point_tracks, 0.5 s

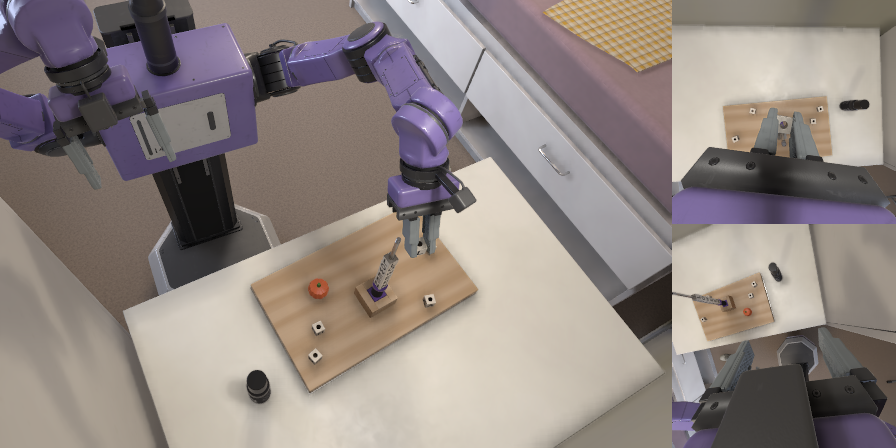R -281 -83 678, 17 73 66, -90 38 -18, 94. L 134 33 785, 6 82 57, -96 20 -20, 20. Base. Camera 1042, 8 -49 -87
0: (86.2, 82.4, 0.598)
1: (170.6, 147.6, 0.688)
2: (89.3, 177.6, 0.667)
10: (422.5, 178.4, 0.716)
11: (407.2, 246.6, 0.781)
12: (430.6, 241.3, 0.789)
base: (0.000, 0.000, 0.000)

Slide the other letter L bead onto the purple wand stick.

0: (86.1, 82.4, 0.598)
1: (170.5, 147.7, 0.688)
2: (89.1, 177.6, 0.667)
10: (396.5, 170.3, 0.746)
11: (397.7, 234.0, 0.815)
12: (407.6, 228.8, 0.822)
